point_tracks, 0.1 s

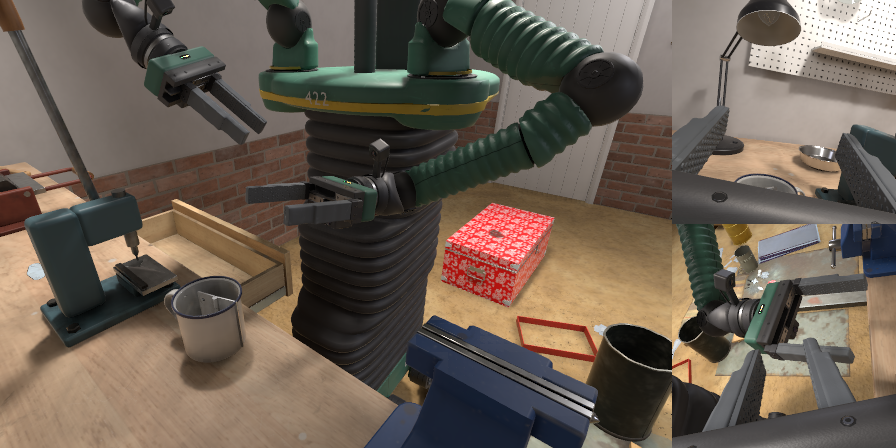R -131 -144 563, 76 65 5, -40 53 -75, 36. L -86 -27 507, -78 11 -61, -62 -29 73, 97. Base. Camera 1253, -2 -90 -44
0: (185.1, 73.8, 0.558)
1: (257.8, 121.1, 0.584)
2: (236.3, 133.6, 0.542)
10: (340.3, 197.1, 0.581)
11: (252.1, 193.0, 0.550)
12: (295.0, 215.0, 0.465)
base: (0.000, 0.000, 0.000)

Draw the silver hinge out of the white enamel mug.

0: (194.0, 77.2, 0.509)
1: (267.7, 134.9, 0.546)
2: (252.2, 146.0, 0.509)
10: (328.5, 204.3, 0.588)
11: (240.9, 206.6, 0.546)
12: (289.8, 231.1, 0.469)
